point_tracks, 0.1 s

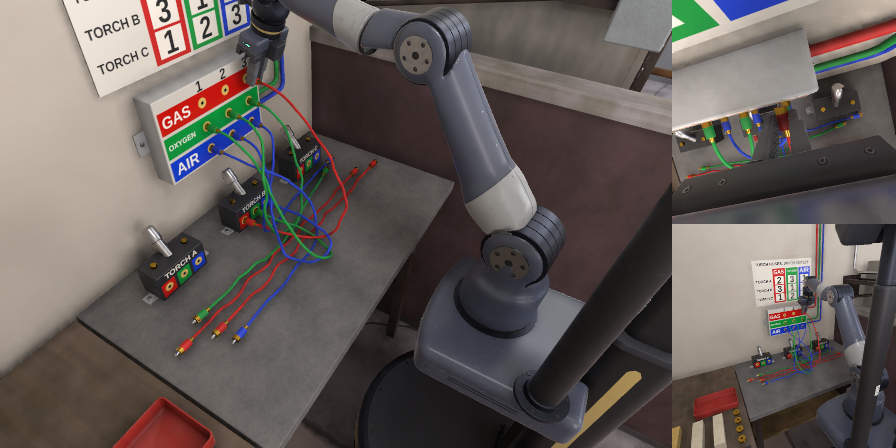R -182 -327 965, -33 55 77, 50 -59 64, 15. Base. Camera 748, 3 -73 -69
0: (264.5, 28.9, 0.873)
1: (248.8, 79.9, 0.954)
2: (258.4, 74.1, 0.976)
base: (0.000, 0.000, 0.000)

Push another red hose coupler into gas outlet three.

0: (260.7, 28.3, 0.876)
1: (246.8, 77.5, 0.962)
2: (252.4, 74.2, 0.975)
